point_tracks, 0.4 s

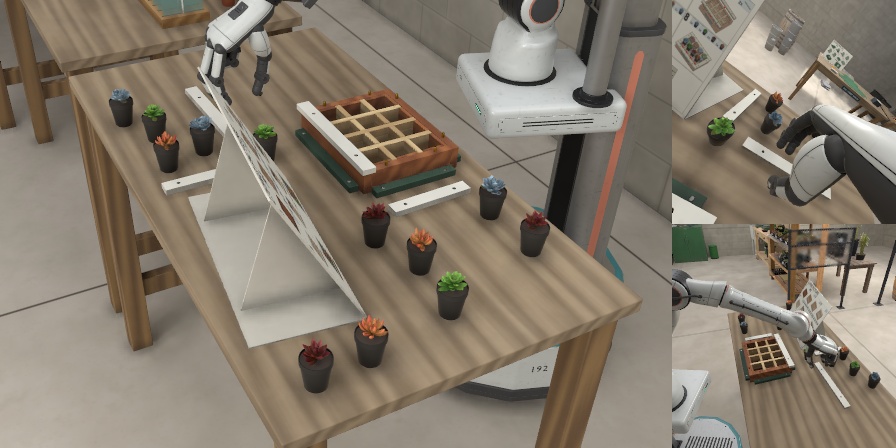R -197 -274 1737, 0 81 59, -87 29 -39, 52, tips 21 30 176, 34 103 178, 9 103 178, -14 57 93, -30 56 83. Base. Camera 914, 1 -80 -60
0: (235.6, 35.7, 1.666)
1: (255.5, 86.5, 1.751)
2: (223.7, 94.2, 1.723)
3: (0.021, 0.030, 0.176)
4: (0.034, 0.103, 0.178)
5: (0.009, 0.103, 0.178)
6: (-0.014, 0.057, 0.093)
7: (-0.030, 0.056, 0.083)
base: (0.000, 0.000, 0.000)

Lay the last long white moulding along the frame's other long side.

0: (211.6, 48.0, 1.710)
1: (231.3, 96.7, 1.796)
2: (199.8, 104.3, 1.767)
5: (0.009, 0.102, 0.178)
6: (-0.014, 0.057, 0.094)
7: (-0.030, 0.055, 0.085)
